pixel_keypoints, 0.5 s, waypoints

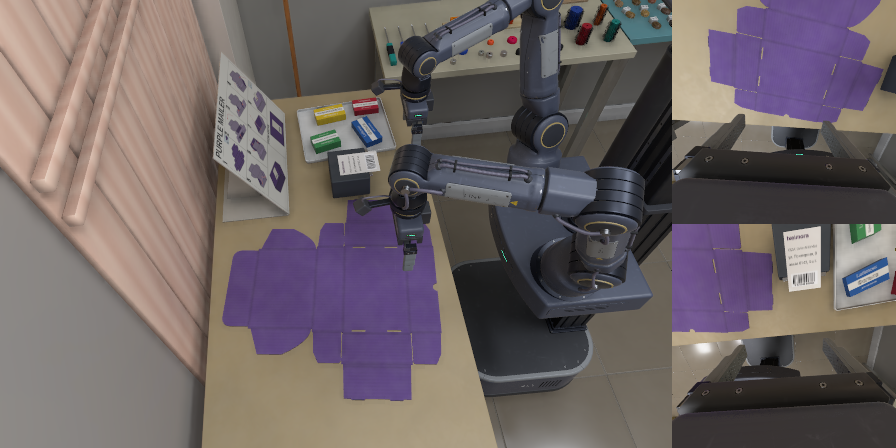R 190 -234 1238, 6 57 82, -8 -82 57, 110. L 140 35 1017, 6 57 82, -8 -82 57, 110. Base. Camera 1928, -5 -57 -82

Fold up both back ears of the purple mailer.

R577306499 L569472499 B515562432
